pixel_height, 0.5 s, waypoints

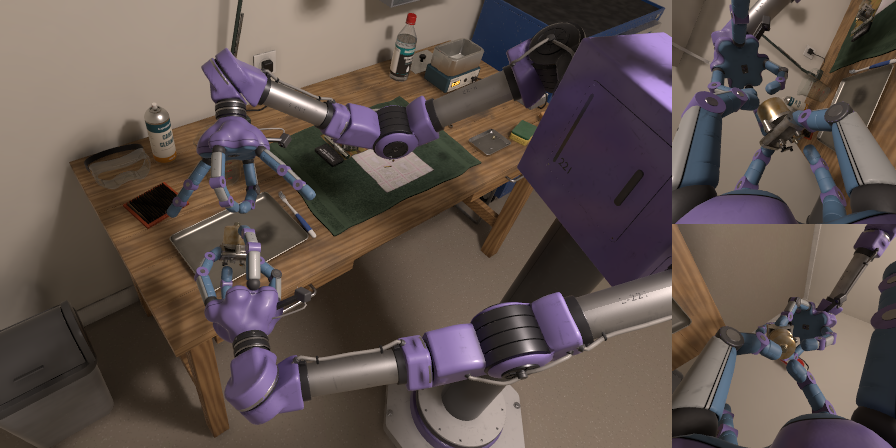R -118 689 623, 15 60 -79, -36 -71 -61, 17, tips 0 -18 163, 146 0 158, 0 19 163, -146 0 158. L -118 738 557, -26 0 96, 91 32 25, 38, tips 0 27 176, 60 0 179, -5 -30 178, -59 0 178. Camera 993, 8 75 66, 99 -10 0

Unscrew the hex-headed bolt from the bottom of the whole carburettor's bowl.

R238206311505526499501t500499500i500500500m500500500r501500500 L235254255500500500485t500472484i500500500m504551456r500500500
